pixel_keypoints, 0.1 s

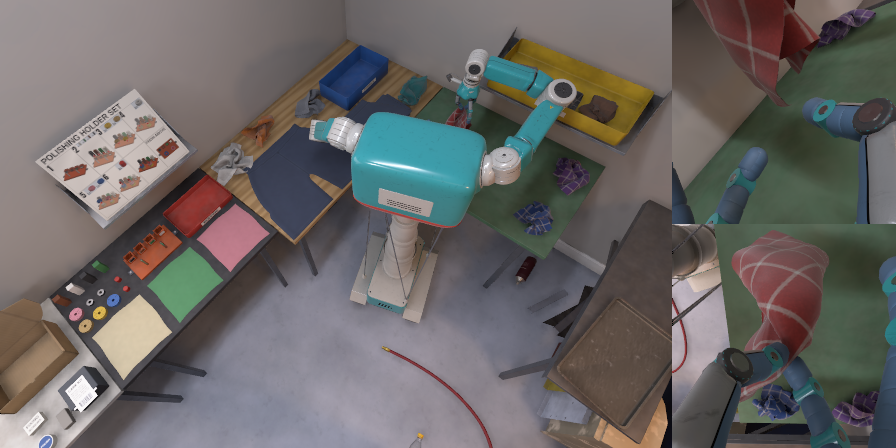R 513 -470 1489, 8 45 89, 99 -13 -3, 0, tips 0 -4 124, 75 0 122, 0 8 124, -75 0 122. L 424 -393 1703, 100 -6 0, 5 78 -62, 36, tips 0 25 123, 96 0 108, 0 -25 123, -93 0 112. Base. Camera 2350, -8 -45 -89

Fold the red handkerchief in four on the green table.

R633290500623325500628324500t500514491i500500500m500479486r500500500 L566375498594376500590365500t500500500i500500500m500500500r496500497 B500500500
